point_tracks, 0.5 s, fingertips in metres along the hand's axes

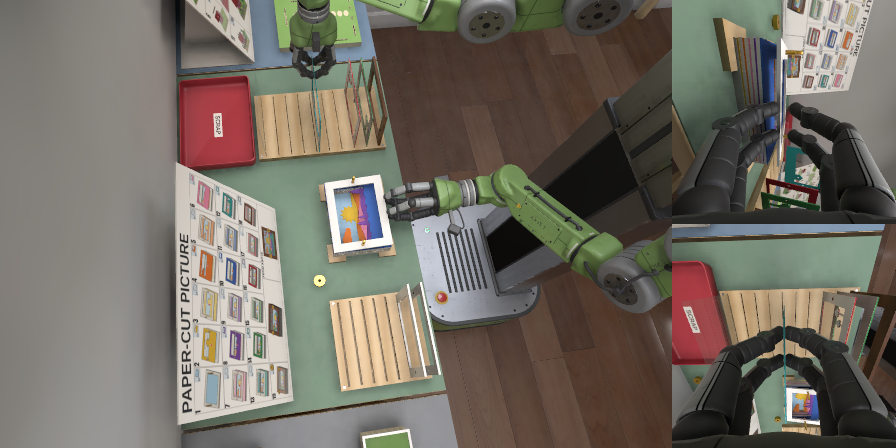R -51 -345 941, -6 34 94, 99 -11 10, 0, tips 19 -5 146, 18 6 146, -18 6 145, -18 -5 145. L 125 -40 957, -98 17 9, -14 -32 -94, 9, tips 18 13 146, 18 -13 147, -18 -13 147, -18 12 147. Base. Camera 941, 5 -34 -94
0: (312.4, 23.4, 0.829)
1: (307.4, 66.2, 0.940)
2: (316.4, 65.6, 0.942)
3 thumb: (0.019, -0.005, 0.146)
4 index: (0.018, 0.006, 0.146)
5 middle: (-0.018, 0.006, 0.145)
6 ring: (-0.018, -0.005, 0.145)
10: (444.8, 195.7, 0.945)
11: (390.6, 202.7, 0.943)
12: (390.9, 207.3, 0.970)
13 thumb: (0.018, 0.013, 0.146)
14 index: (0.018, -0.013, 0.147)
15 middle: (-0.018, -0.013, 0.147)
16 ring: (-0.018, 0.012, 0.147)
base: (0.000, 0.000, 0.000)

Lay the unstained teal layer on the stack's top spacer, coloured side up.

0: (334.3, 42.3, 0.754)
1: (326.4, 86.5, 0.866)
2: (336.2, 85.7, 0.868)
3 thumb: (0.019, 0.025, 0.125)
4 index: (0.018, -0.036, 0.113)
5 middle: (-0.018, -0.034, 0.114)
6 ring: (-0.018, 0.033, 0.115)
10: (454.8, 197.1, 0.933)
11: (400.2, 199.3, 0.903)
12: (399.8, 212.9, 0.984)
13 thumb: (0.018, 0.043, 0.147)
14 index: (0.018, -0.043, 0.147)
15 middle: (-0.018, -0.044, 0.147)
16 ring: (-0.018, 0.044, 0.147)
